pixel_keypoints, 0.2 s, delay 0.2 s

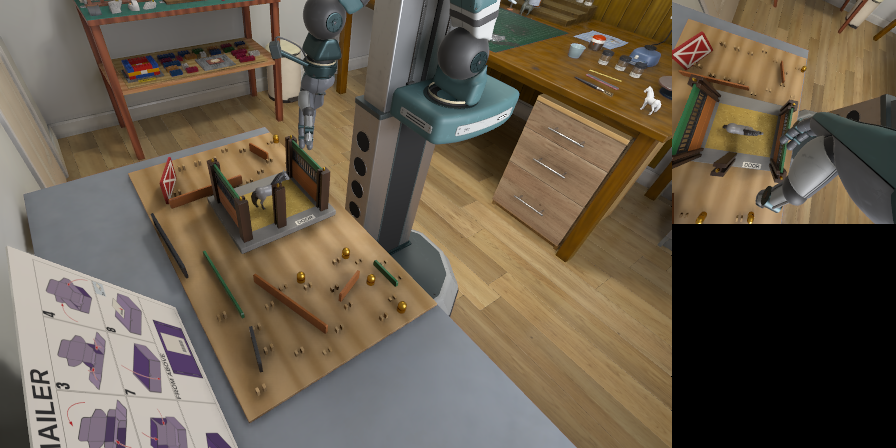R -61 -175 821, -5 99 10, -13 -11 99, 73, tips 15 3 124, 24 91 125, 6 91 126. Base. Camera 653, 6 -71 -70

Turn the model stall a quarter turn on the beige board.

R479281526467363536475369525t500499500i500500500m500500500
